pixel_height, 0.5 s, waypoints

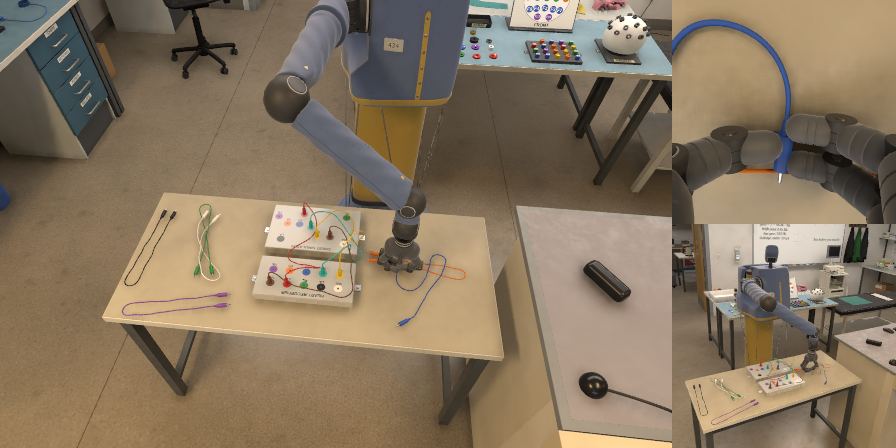R 212 1246 853, 4 99 11, -96 0 29, 2, tips 0 -13 157, 15 11 158, -15 13 160. Base. Camera 1249, 0 77 64, 100 0 0

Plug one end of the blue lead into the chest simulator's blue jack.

R398266012500501500498t500520486i500482490m500480488 B500500500
